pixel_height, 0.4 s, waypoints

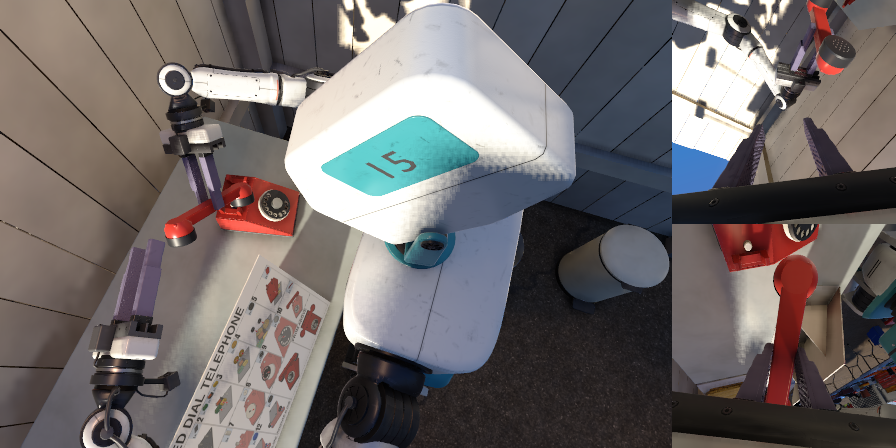R -284 800 359, 14 71 -69, 90 -38 -22, 31. L -315 619 191, 3 2 100, -73 68 1, 56. Base. Camera 1058, -1 93 36, 100 1 0

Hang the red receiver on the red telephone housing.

R218189221545486518469 L145251439500500500500 B500500500
